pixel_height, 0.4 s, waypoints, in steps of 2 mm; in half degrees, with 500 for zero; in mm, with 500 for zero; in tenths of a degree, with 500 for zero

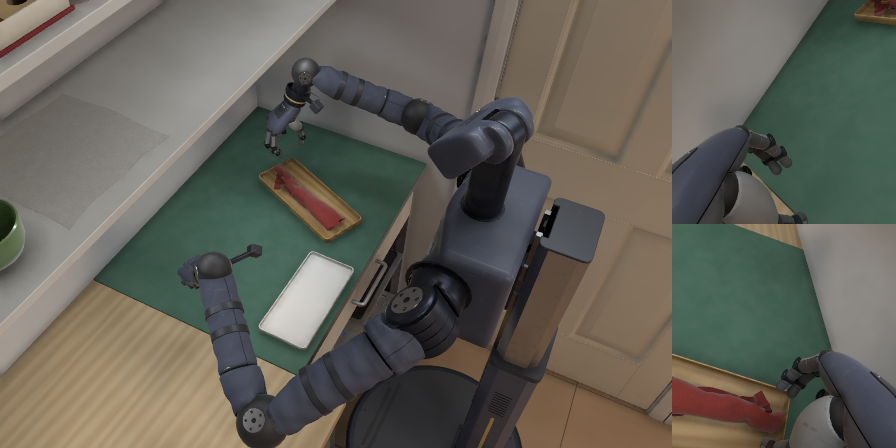R -105 1143 1306, 21 97 10, -89 23 -39, 50, tips 15 14 124, 24 79 126, 6 80 125, -10 41 66, -21 39 60. L -268 1185 858, 0 100 0, 55 0 -83, 48, tips 15 -15 125, 23 -78 126, 6 -78 125, -10 -40 66, -22 -39 60. Base. Camera 2105, 1 74 67, 100 -2 0

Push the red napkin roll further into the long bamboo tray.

R290142488500497499499t500500500i500500500m500499500r500500499l500500500 L209288460500500500499t500500500i500500500r500500499l500500500 B500500500
